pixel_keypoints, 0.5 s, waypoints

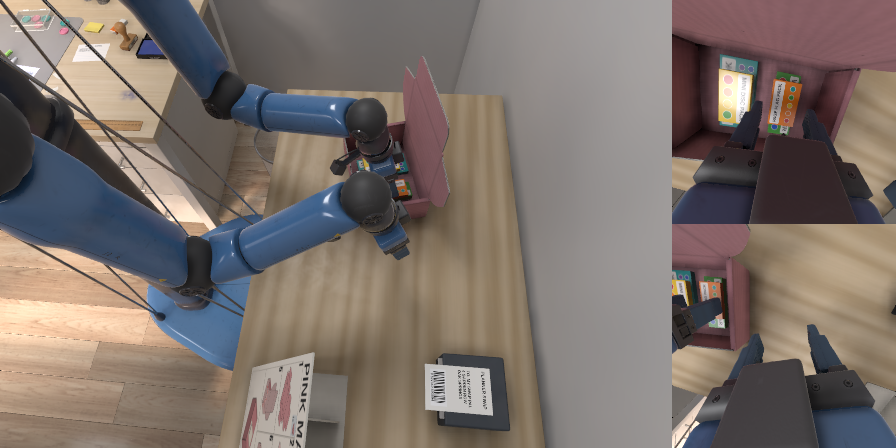R 111 27 790, 30 30 91, 41 82 -40, 64. L 120 -99 919, 29 40 87, 16 88 -45, 59. Base. Camera 1591, -5 -45 -89

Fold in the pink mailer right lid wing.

R600504467580491471619512493 L535352497548418501541382495 B500500500
